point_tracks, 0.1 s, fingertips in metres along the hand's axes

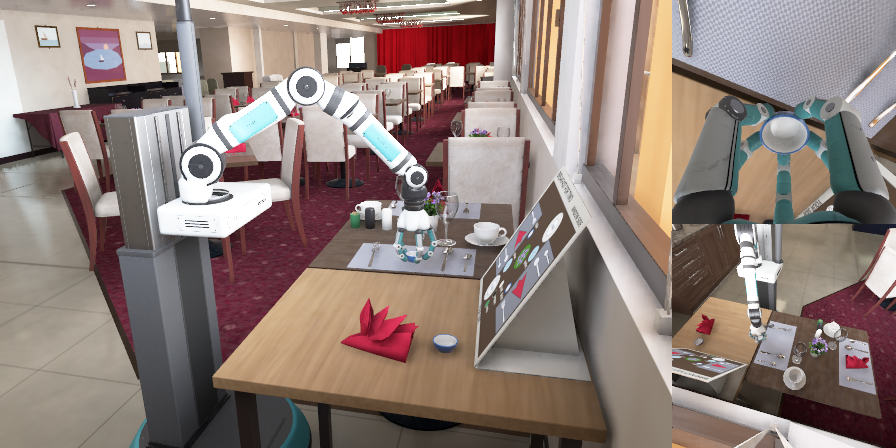R 241 96 1651, 5 95 30, 69 18 -70, 50, tips 0 -33 146, 32 -11 146, 20 27 146, -19 26 146, -31 -10 146. Base. Camera 659, -4 -95 -30
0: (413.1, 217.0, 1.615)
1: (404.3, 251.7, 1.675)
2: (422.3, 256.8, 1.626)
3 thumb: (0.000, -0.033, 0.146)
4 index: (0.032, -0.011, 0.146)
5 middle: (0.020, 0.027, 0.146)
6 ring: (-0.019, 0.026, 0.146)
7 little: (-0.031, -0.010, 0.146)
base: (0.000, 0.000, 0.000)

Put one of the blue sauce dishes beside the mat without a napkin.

0: (408.7, 211.7, 1.667)
1: (402.1, 245.9, 1.723)
2: (415.7, 249.7, 1.684)
3 thumb: (0.000, -0.023, 0.143)
4 index: (0.020, -0.007, 0.142)
5 middle: (0.012, 0.016, 0.142)
6 ring: (-0.011, 0.016, 0.141)
7 little: (-0.020, -0.008, 0.143)
